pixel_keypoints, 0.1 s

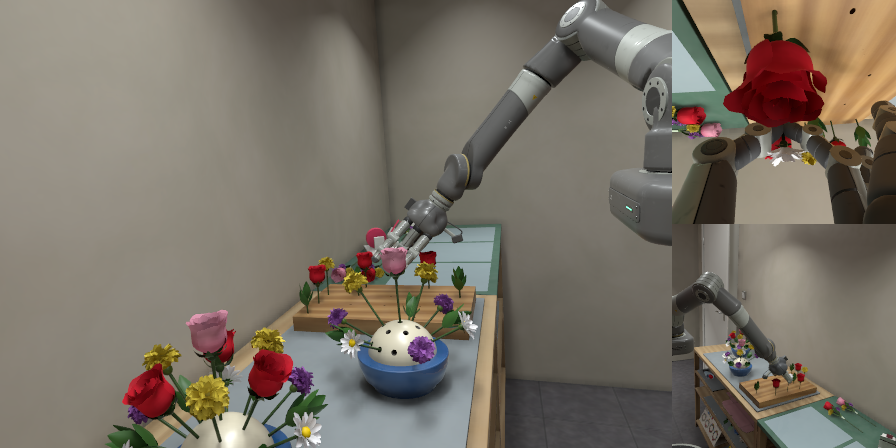R 160 91 1222, -55 79 27, -36 7 -93, 0, tips 0 -13 175, 30 103 173, 0 8 177, -30 100 174. Base. Camera 426, -9 -98 -16

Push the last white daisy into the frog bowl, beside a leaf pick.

R581484479558543479556545473t500514494i500497502m500479489r500498501 B500500500
